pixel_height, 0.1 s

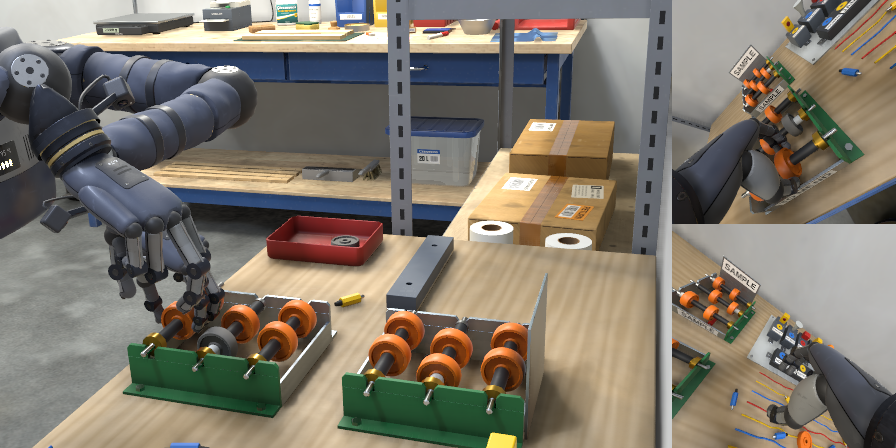R -184 320 743, -1 100 0, 91 1 -41, 54, tips 14 12 124, 24 81 125, 6 82 125, -10 40 66, -21 39 60. L -217 460 980, 3 99 10, -94 0 34, 41, tips 16 -18 124, 24 -74 126, 6 -74 125, -10 -42 56, -22 -42 51. Base. Camera 523, -1 33 94, 100 4 0

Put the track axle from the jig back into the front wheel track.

R157289203500500500501t500500500i500500500m500500500r500500500l500500500 L180318059499500501485t500478496i499511498m500511497r499499499l500500500 B500500500
